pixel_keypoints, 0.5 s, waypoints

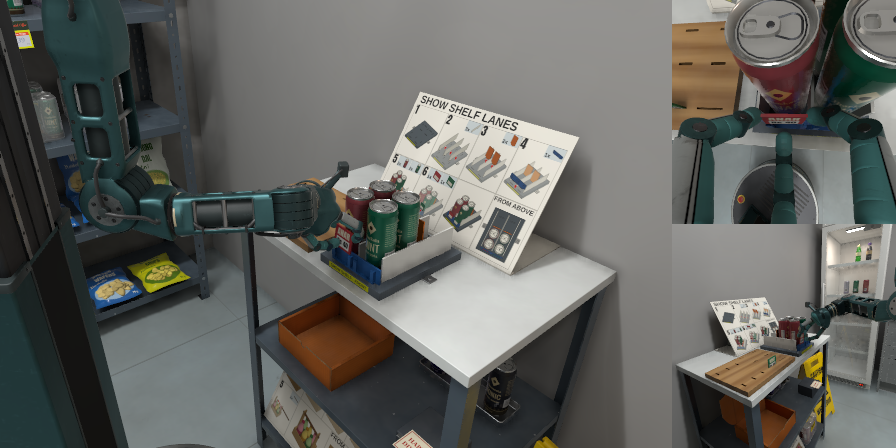R 4 24 1024, 40 44 80, 27 78 -56, 37, tips 0 -35 153, 30 18 153, -9 5 153. Base. Camera 600, 2 -88 -48

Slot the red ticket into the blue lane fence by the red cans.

R472477507499508500504535507t500504499i495497499m500500500 B501500500
